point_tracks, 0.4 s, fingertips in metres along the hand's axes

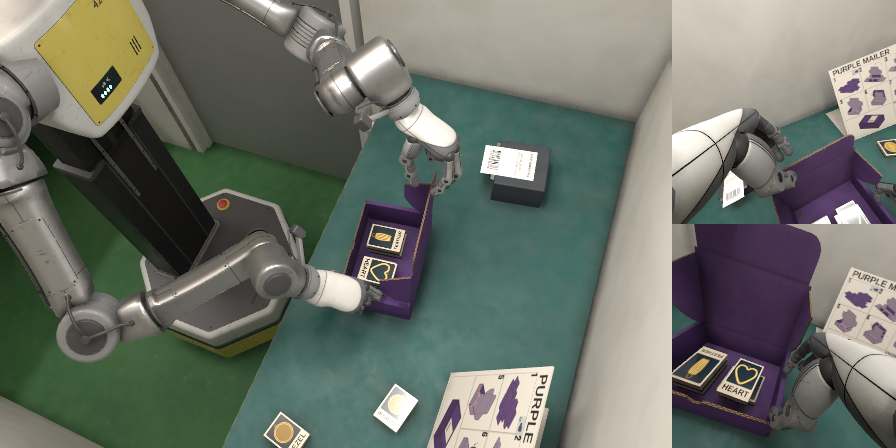R 44 137 1176, 26 19 95, 92 26 -30, 34, tips 13 16 132, 17 86 133, 7 47 74, -11 44 65. L 160 -72 1022, -1 66 75, -95 -25 21, 22, tips 15 -31 134, 25 -69 136, 7 -69 135, -11 -43 71. Base. Camera 1188, -13 -47 -87
0: (342.3, 284.9, 1.062)
1: (344.5, 286.3, 1.184)
2: (369.2, 294.2, 1.167)
3 thumb: (0.013, 0.016, 0.132)
4 index: (0.017, 0.086, 0.133)
5 middle: (0.007, 0.047, 0.074)
6 ring: (-0.011, 0.044, 0.065)
10: (434.3, 129.2, 0.932)
11: (413.5, 179.6, 1.026)
12: (436.7, 185.1, 1.017)
13 thumb: (0.015, -0.031, 0.134)
14 index: (0.025, -0.069, 0.136)
15 middle: (0.007, -0.069, 0.135)
16 ring: (-0.011, -0.043, 0.071)
base: (0.000, 0.000, 0.000)

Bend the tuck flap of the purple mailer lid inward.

0: (343.2, 283.7, 1.063)
1: (347.1, 285.9, 1.183)
2: (368.1, 292.6, 1.169)
3 thumb: (0.012, 0.021, 0.132)
4 index: (0.018, 0.080, 0.132)
5 middle: (0.007, 0.047, 0.075)
6 ring: (-0.011, 0.044, 0.067)
10: (434.1, 129.0, 0.932)
11: (413.4, 179.5, 1.026)
12: (436.6, 185.0, 1.017)
13 thumb: (0.015, -0.032, 0.134)
16 ring: (-0.011, -0.044, 0.071)
